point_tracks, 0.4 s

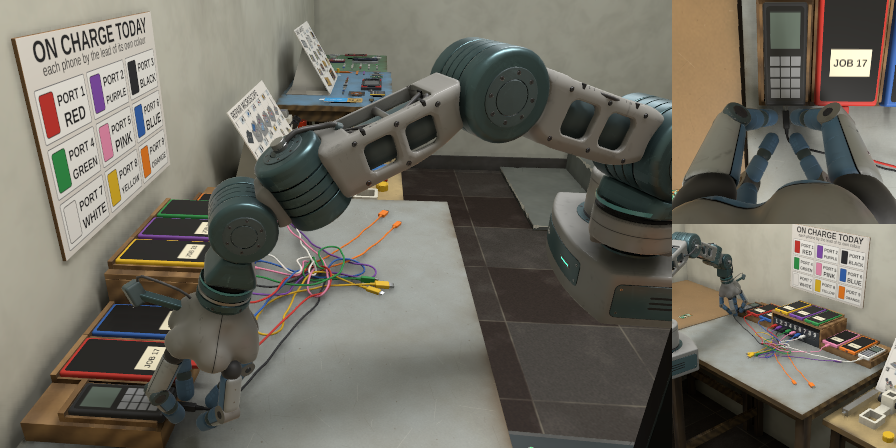R -171 219 678, -29 86 42, 73 -9 68, 29, tips 0 -24 157, 25 0 158, 0 24 158, -24 0 158. Base. Camera 530, 0 -91 -42
0: (214.7, 325.6, 0.627)
1: (176.9, 408.7, 0.661)
2: (213.2, 396.0, 0.694)
3: (0.000, -0.024, 0.157)
4: (0.025, 0.000, 0.158)
5: (0.000, 0.024, 0.158)
6: (-0.024, 0.000, 0.158)
base: (0.000, 0.000, 0.000)

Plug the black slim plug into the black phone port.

0: (207.0, 324.0, 0.632)
1: (178.3, 411.3, 0.664)
2: (215.2, 395.1, 0.700)
3: (0.000, -0.025, 0.158)
4: (0.026, 0.000, 0.158)
5: (0.000, 0.025, 0.158)
6: (-0.025, 0.000, 0.158)
